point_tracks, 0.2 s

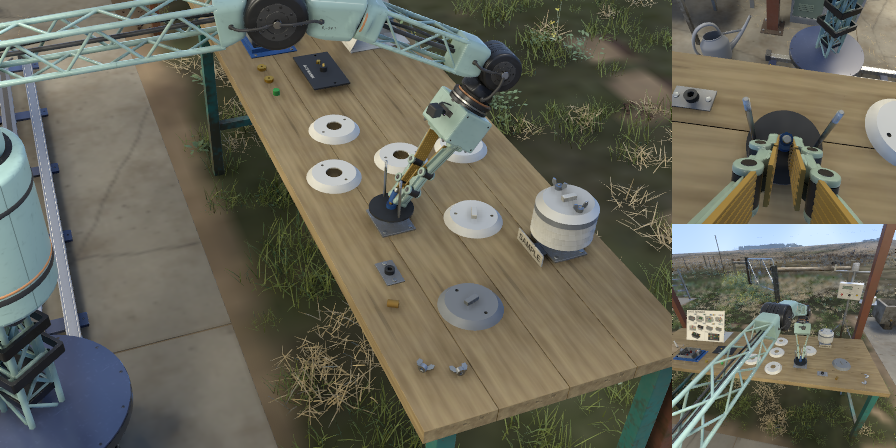R 145 -67 1865, -54 76 36, -35 -59 73, 13. Base. Camera 1201, 1 -77 -63
0: (433.0, 149.1, 1.822)
1: (404.1, 196.7, 1.852)
2: (398.0, 188.1, 1.877)
base: (0.000, 0.000, 0.000)

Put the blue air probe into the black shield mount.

0: (431.4, 150.4, 1.822)
1: (401.4, 196.2, 1.859)
2: (397.7, 190.9, 1.874)
